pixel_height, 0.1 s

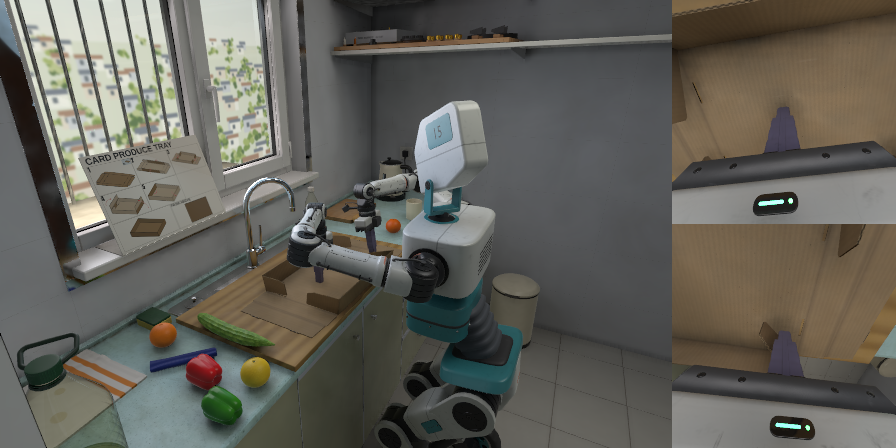R 124 697 1419, 13 99 -8, 52 0 85, 0. L -82 723 1292, 0 100 0, 52 0 85, 0. Base. Camera 761, -1 37 93, 100 3 0

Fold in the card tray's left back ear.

R375258063499500500500 L319280028500500500500 B500500500
